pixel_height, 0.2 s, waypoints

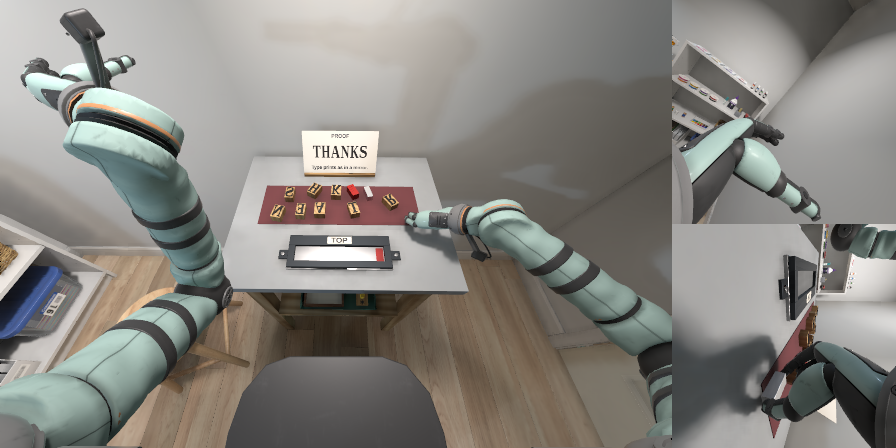R 215 483 345, 3 74 68, -100 0 4, 22, tips 13 15 104, 13 62 105, 6 37 58. L -334 130 343, -21 3 98, 98 0 21, 81, tips 13 10 103, 18 -89 104, 3 -89 105. Base. Head 0 45. Camera 499, 0 83 56, 100 0 0

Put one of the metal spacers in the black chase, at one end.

R417215022500500500486t501519496i502481495m500500497 L085064370 B500500500 E500500
